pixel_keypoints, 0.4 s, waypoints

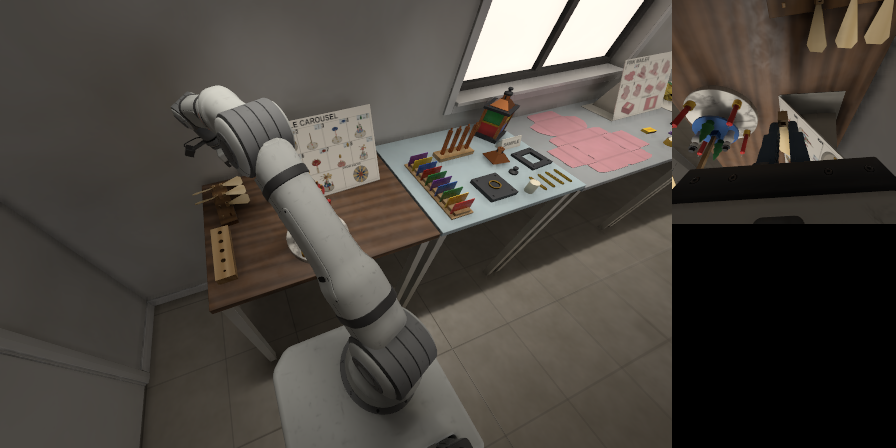R -284 -178 813, 35 47 81, -42 -70 58, 11. Base. Camera 728, 0 -63 -78

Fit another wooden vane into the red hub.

R427344395453397409451391404 B500500500
